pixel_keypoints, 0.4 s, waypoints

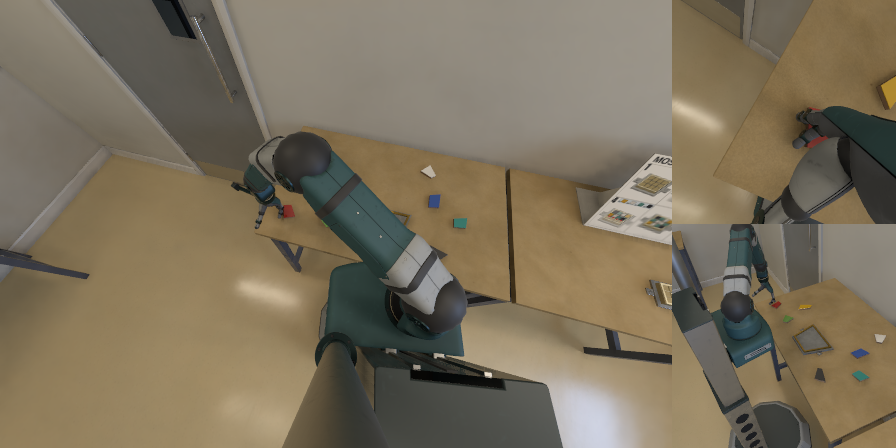R -266 -16 874, -29 81 51, 39 -39 83, 96, tips 15 -12 123, 25 135 106, 4 108 125. Base. Head 5 66. Camera 849, 0 -41 -91

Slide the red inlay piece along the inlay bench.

R436454510t500500500i500501499m500500500 B500500500
